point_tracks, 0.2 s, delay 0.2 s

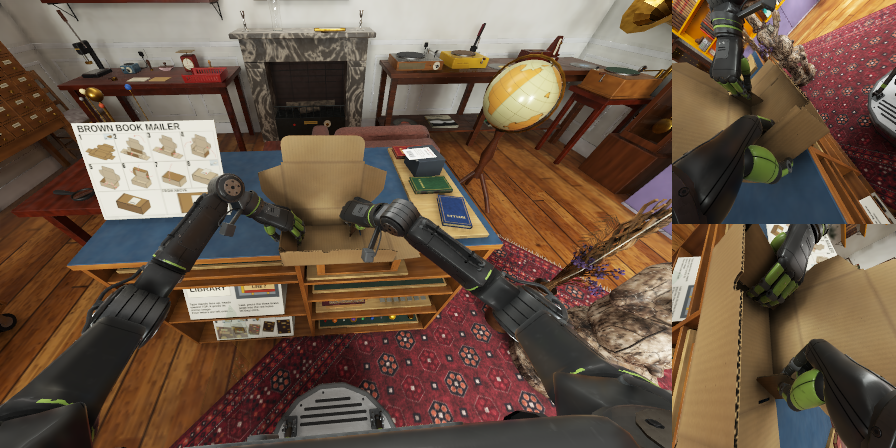R 54 3 685, 8 28 96, -85 -48 21, 0, tips 11 42 121, 16 53 126, 6 45 63, -10 43 56, -22 42 51. L -154 50 669, -2 63 78, -100 2 -4, 30, tips 15 -42 123, 21 -88 125, 4 -86 126, -13 -91 121, -28 -88 109. Base. Head -4 47. Camera 1393, 0 -68 -73
0: (352.4, 211.1, 0.570)
1: (355.4, 225.5, 0.683)
2: (349.7, 222.4, 0.687)
3: (0.011, 0.042, 0.121)
4: (0.016, 0.053, 0.126)
5: (0.006, 0.045, 0.063)
6: (-0.010, 0.043, 0.056)
7: (-0.022, 0.042, 0.051)
10: (275.9, 213.1, 0.576)
11: (274.9, 240.1, 0.668)
12: (291.9, 239.6, 0.670)
13: (0.015, -0.042, 0.123)
14: (0.021, -0.088, 0.125)
15: (0.004, -0.086, 0.126)
16: (-0.013, -0.091, 0.121)
17: (-0.028, -0.088, 0.109)
base: (0.000, 0.000, 0.000)
head: (-0.069, 0.819)

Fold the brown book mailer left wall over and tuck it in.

0: (351.8, 212.6, 0.574)
1: (355.0, 227.1, 0.686)
2: (349.3, 224.0, 0.690)
3: (0.018, 0.075, 0.102)
4: (0.026, 0.012, 0.098)
5: (0.006, 0.045, 0.062)
6: (-0.011, 0.043, 0.056)
7: (-0.021, 0.041, 0.052)
10: (274.8, 212.2, 0.573)
11: (277.3, 239.2, 0.666)
12: (289.3, 238.8, 0.667)
13: (0.018, -0.071, 0.108)
14: (0.021, -0.066, 0.124)
15: (0.004, -0.079, 0.124)
16: (-0.013, -0.085, 0.121)
